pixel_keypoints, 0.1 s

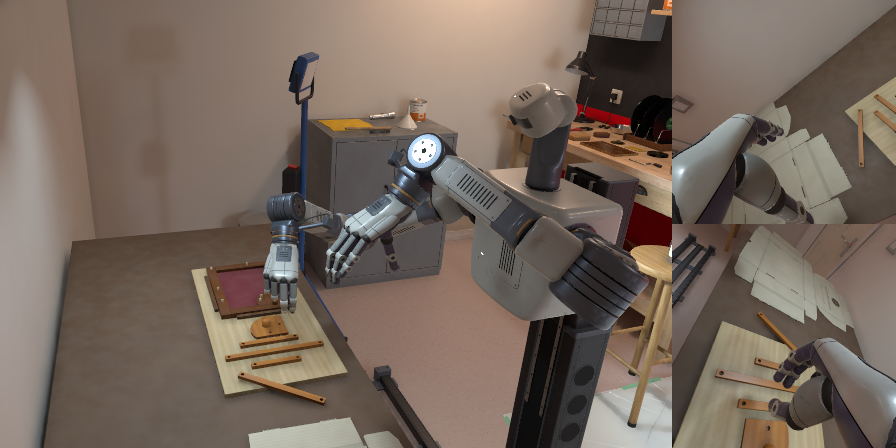R -108 183 1349, -4 92 38, 1 38 -92, 20, tips 15 29 125, 24 64 125, 6 64 125, -10 40 66, -21 39 60. L 48 77 1021, -4 92 38, 94 -9 33, 96, tips 15 12 123, 21 -106 124, 4 -106 125, -13 -107 122, -28 -104 102. Base. Camera 1651, 4 -92 -38

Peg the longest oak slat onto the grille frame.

R448560478447626477448637481t500500500i500500500m500500500r500500500l500500500 L531468500557559500495570500 B500500500
